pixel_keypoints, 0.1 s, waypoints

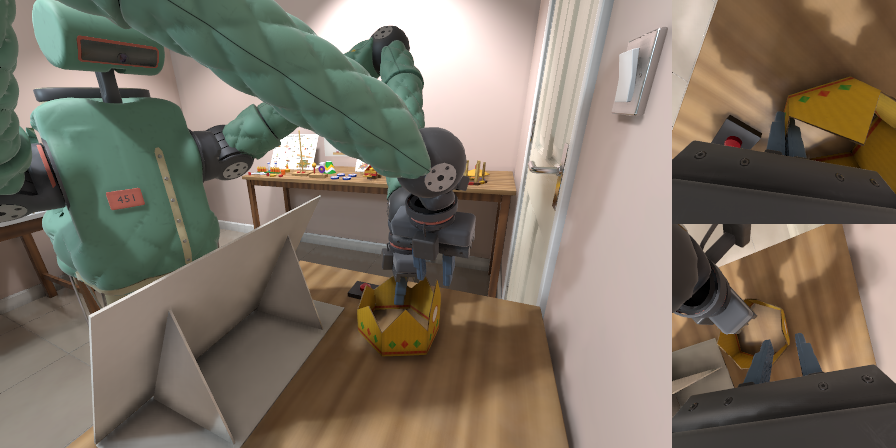R 165 84 508, 23 78 59, 85 14 -51, 32. L 139 163 667, -2 93 35, -3 35 -94, 1. Base. Camera 423, -6 -94 -35

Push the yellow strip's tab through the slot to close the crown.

R595489502583568502614578502 L568535501562612505562605496 B500500500
